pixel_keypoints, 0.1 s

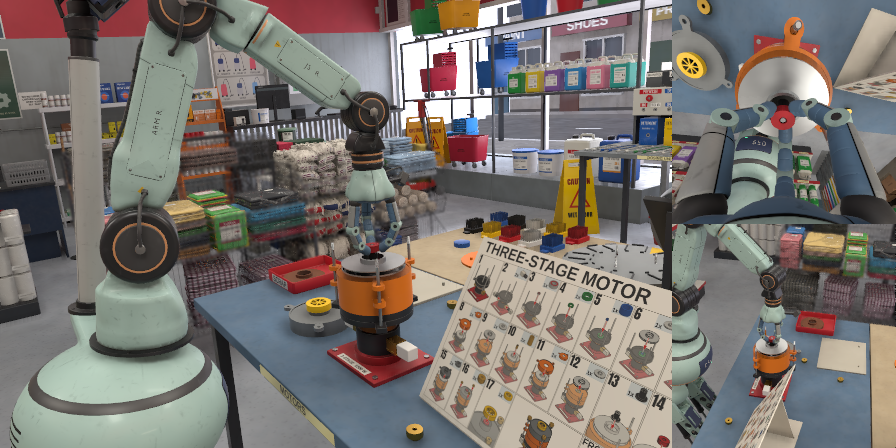R 72 40 1025, 8 97 24, 16 23 -96, 21, tips 0 -18 146, 15 6 146, -16 12 147. Base. Camera 1327, -8 -97 -24

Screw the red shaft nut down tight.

R531437499534527492536532506t501522487i470493481m523476480 B500500500
